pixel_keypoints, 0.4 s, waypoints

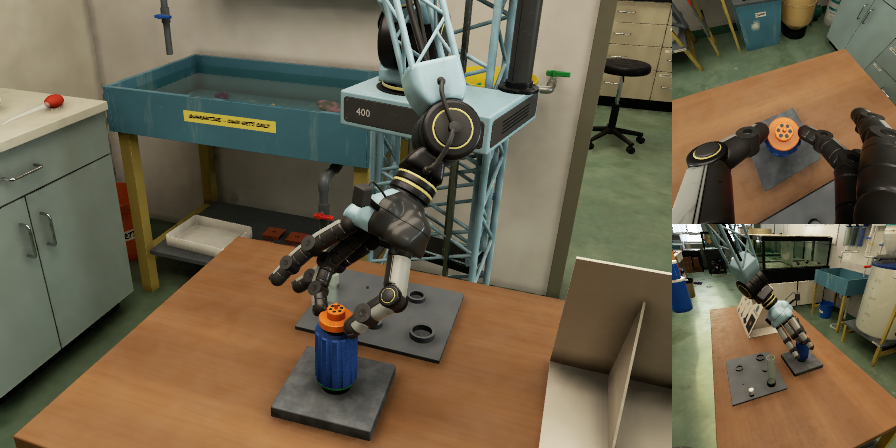R 4 114 828, -52 85 -8, -68 -35 65, 38, tips 0 -32 175, 30 96 176, 0 29 178, -30 107 171. Camera 1477, 0 -89 -45

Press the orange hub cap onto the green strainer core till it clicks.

R549523506513648512491627500t500525491i500500500m500460483r500502499
